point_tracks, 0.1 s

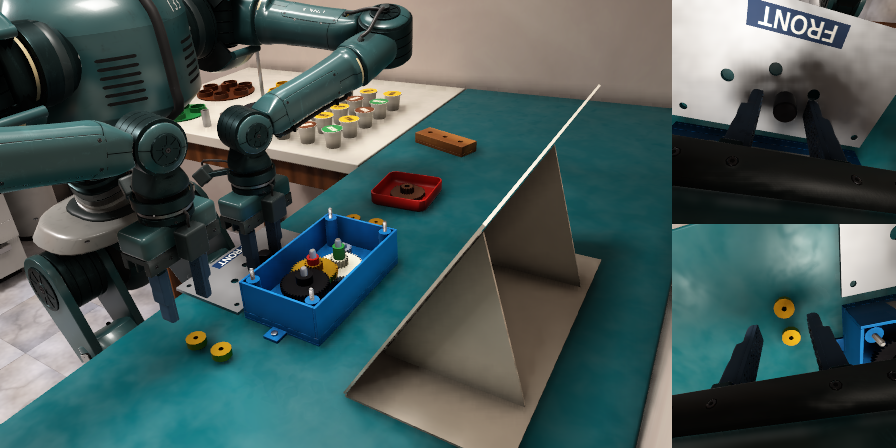R -188 94 703, 5 87 49, 54 -44 72, 46. L -112 51 883, 7 87 49, 55 -44 71, 42. Base. Camera 487, -7 -87 -49
0: (165.9, 214.1, 0.644)
1: (165.4, 312.7, 0.679)
2: (204.0, 284.4, 0.727)
10: (253.0, 186.3, 0.825)
11: (276.0, 245.9, 0.905)
12: (250.7, 264.9, 0.861)
base: (0.000, 0.000, 0.000)

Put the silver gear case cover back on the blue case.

0: (166.1, 213.9, 0.644)
1: (165.5, 312.5, 0.679)
2: (204.2, 284.2, 0.727)
10: (252.3, 185.7, 0.825)
11: (269.7, 249.6, 0.895)
12: (256.2, 259.7, 0.871)
